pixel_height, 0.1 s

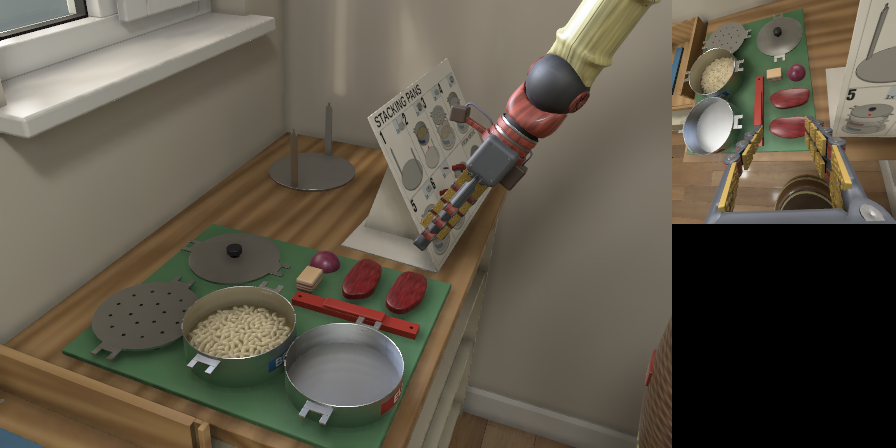R 161 486 812, -51 86 4, 39 19 90, 68. Base. Camera 626, 1 51 86, 100 -2 0

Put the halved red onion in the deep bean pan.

R425234137505517494500 B500500500
